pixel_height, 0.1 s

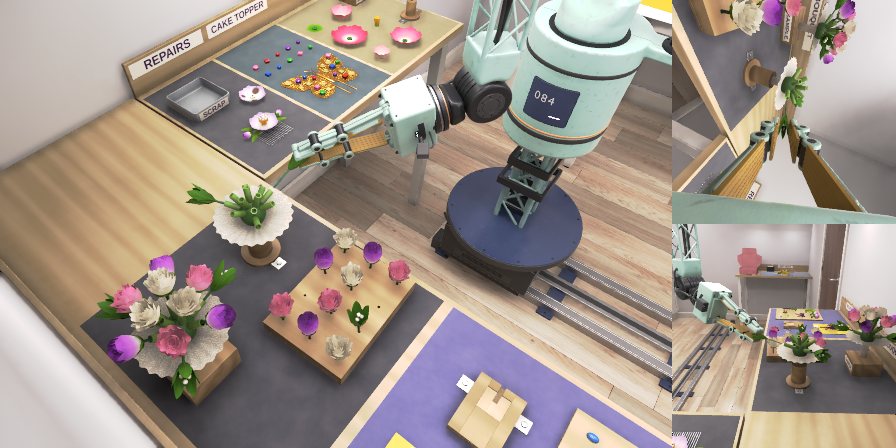R -60 612 677, -95 26 -20, -21 -95 -25, 19. Camera 778, -1 77 64, 100 1 0

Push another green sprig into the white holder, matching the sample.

R306153166500500500496
